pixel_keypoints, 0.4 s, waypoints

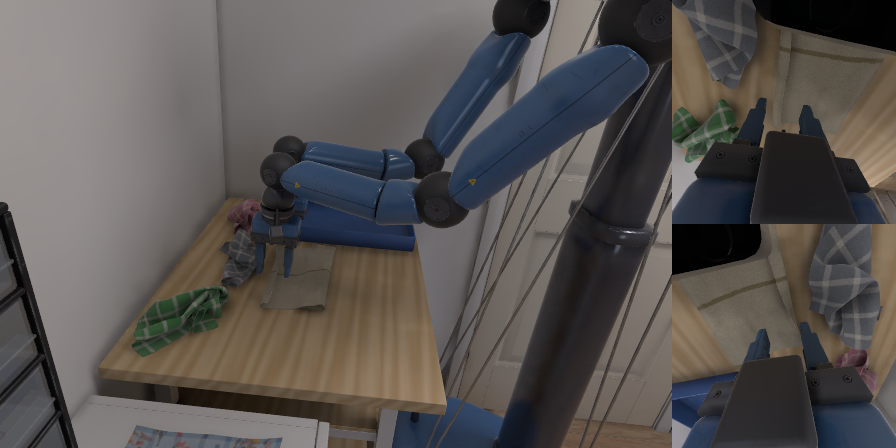R -128 39 1087, -11 89 44, -99 -14 3, 45. L -135 96 967, -11 89 44, 99 13 -3, 49. Base. Camera 583, 6 -90 -44

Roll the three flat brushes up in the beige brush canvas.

R472455497488526496452521498 L463491497482567495441562498 B500500500
